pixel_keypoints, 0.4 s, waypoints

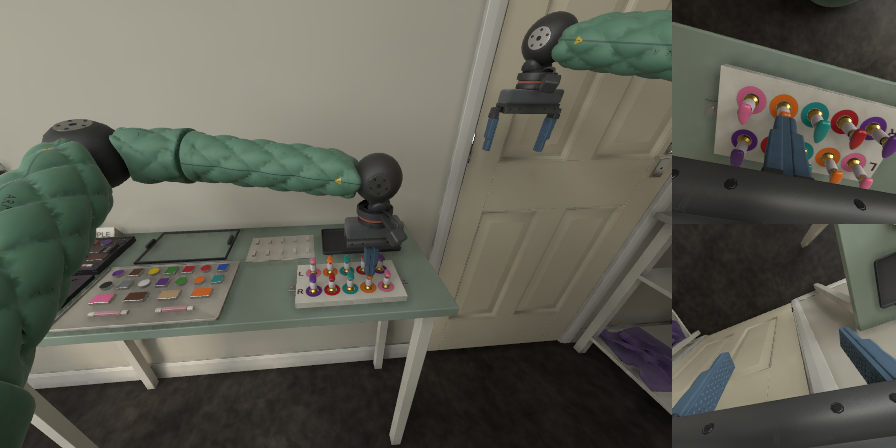R 429 -190 607, 0 87 49, -100 -3 6, 110. L 75 98 555, 0 87 49, -99 5 -9, 0. Camera 433, 0 -87 -49

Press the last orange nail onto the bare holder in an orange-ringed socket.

R693298499 L536499507526569506538568507
